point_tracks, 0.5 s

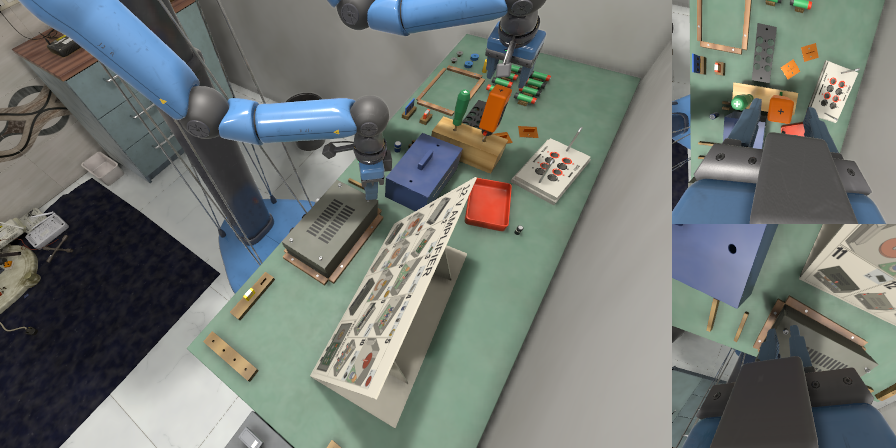R 85 -82 851, 10 55 83, 7 83 -56, 19. L 389 -337 794, 31 25 92, 80 46 -39, 62. Base. Camera 780, -9 -54 -83
0: (369.0, 154.2, 0.752)
1: (368.8, 183.3, 0.862)
2: (370.8, 195.7, 0.841)
10: (515.4, 34.7, 0.684)
11: (525.0, 79.6, 0.778)
12: (489.2, 69.0, 0.810)
base: (0.000, 0.000, 0.000)

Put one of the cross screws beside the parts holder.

0: (369.6, 160.2, 0.762)
1: (369.1, 187.7, 0.873)
2: (371.1, 200.1, 0.852)
10: (515.3, 35.0, 0.684)
11: (524.9, 79.7, 0.778)
12: (489.1, 69.2, 0.810)
